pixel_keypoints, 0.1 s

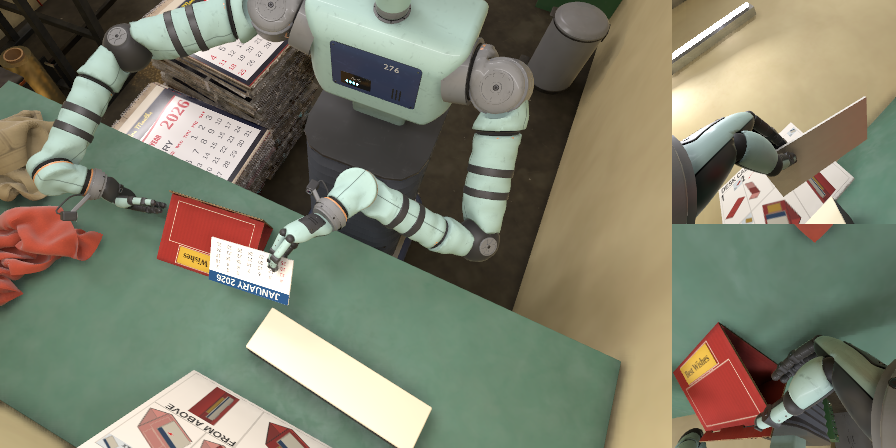R -385 -35 958, 97 23 1, -4 13 99, 40, tips 9 -7 104, 18 42 103, 4 50 105. L -108 69 779, -56 78 28, 40 -4 92, 0, tips 13 -36 103, 14 -46 104, 4 -46 103. Base. Camera 904, 2 -44 -90

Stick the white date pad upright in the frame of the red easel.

R269456500317471496328478503t500499500i500500500m500500500 L451460525420539522413541523t503485493i502513494m500505497 B500500500
